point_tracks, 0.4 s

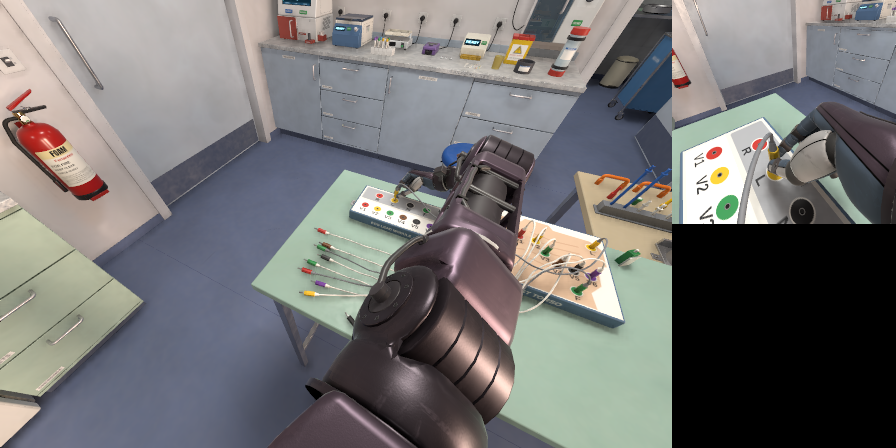R 192 -95 760, -69 59 42, -21 -72 66, 0, tips 13 30 104, 13 48 106, 5 38 52, -8 36 47, -18 35 43. Base. Head -56 48. Camera 1412, 0 -67 -74
0: (430.9, 165.2, 0.709)
1: (398.8, 194.1, 0.753)
2: (396.3, 189.9, 0.766)
3: (0.013, 0.030, 0.104)
4: (0.013, 0.048, 0.106)
5: (0.005, 0.038, 0.052)
6: (-0.008, 0.036, 0.047)
7: (-0.018, 0.035, 0.043)
base: (0.000, 0.000, 0.000)
head: (-0.986, 0.830)

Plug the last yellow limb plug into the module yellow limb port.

0: (431.0, 164.2, 0.707)
1: (398.8, 193.2, 0.751)
2: (396.3, 189.0, 0.764)
3: (0.014, 0.042, 0.101)
4: (0.015, 0.035, 0.101)
6: (-0.008, 0.036, 0.046)
